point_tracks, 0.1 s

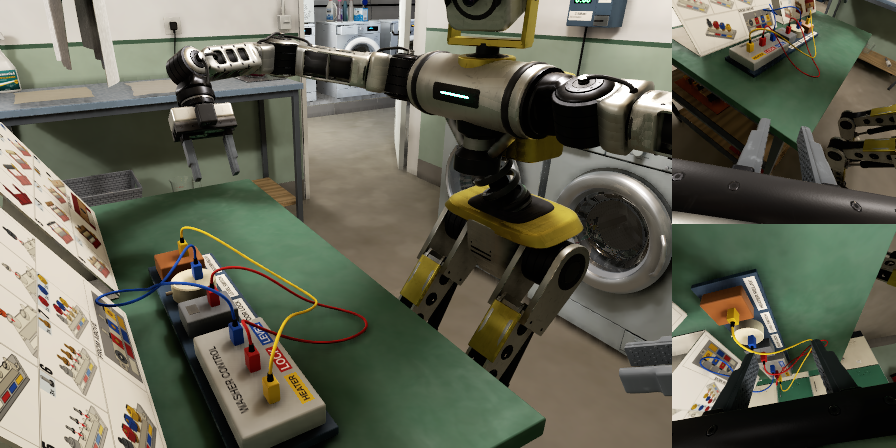R -219 -97 910, 29 95 -12, 87 -20 45, 60. L 272 128 446, -72 25 65, 56 -34 75, 32. Base. Camera 461, -1 -91 -41
0: (198.5, 109.5, 0.925)
1: (193.4, 173.5, 0.892)
2: (236.1, 166.7, 0.928)
10: (819.7, 354.3, 0.368)
11: (641.7, 349.9, 0.465)
12: (636.0, 382.3, 0.426)
base: (0.000, 0.000, 0.000)

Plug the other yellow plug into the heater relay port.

0: (200.1, 108.0, 0.925)
1: (195.5, 171.9, 0.892)
2: (238.1, 164.9, 0.928)
10: (819.9, 354.4, 0.368)
11: (641.8, 350.1, 0.466)
12: (636.2, 382.5, 0.426)
